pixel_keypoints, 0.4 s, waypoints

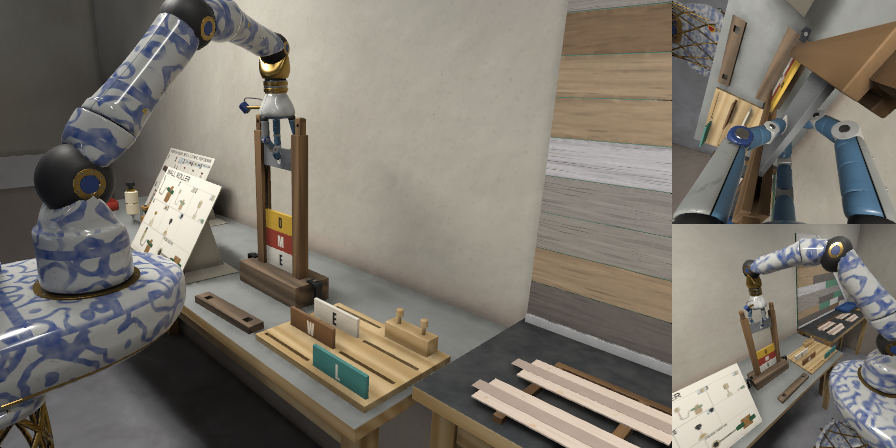R -143 -178 1237, 2 96 29, 74 -21 64, 19, tips 0 -6 147, 20 13 147, -20 13 147. Base. Camera 497, 2 -96 -27

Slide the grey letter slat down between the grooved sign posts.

R440379519440449524447447516t500515492i497487497m503487496
